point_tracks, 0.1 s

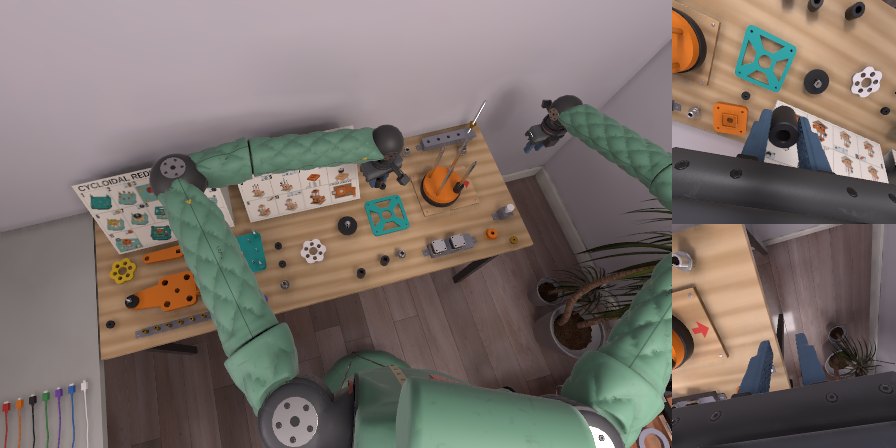R 681 -263 1324, 1 35 94, 97 -24 8, 28. L 126 -131 1158, 0 36 93, -90 40 -16, 29. Base. Camera 1329, 0 -35 -94
0: (549.4, 127.0, 1.212)
1: (525.0, 148.7, 1.322)
2: (537.7, 145.6, 1.326)
10: (381.3, 159.5, 1.046)
11: (369.5, 182.8, 1.154)
12: (383.7, 176.7, 1.162)
base: (0.000, 0.000, 0.000)

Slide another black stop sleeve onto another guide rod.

0: (549.4, 127.0, 1.212)
1: (525.0, 148.7, 1.323)
2: (537.7, 145.6, 1.327)
10: (398.6, 148.2, 1.044)
11: (386.9, 171.9, 1.153)
12: (398.1, 166.8, 1.159)
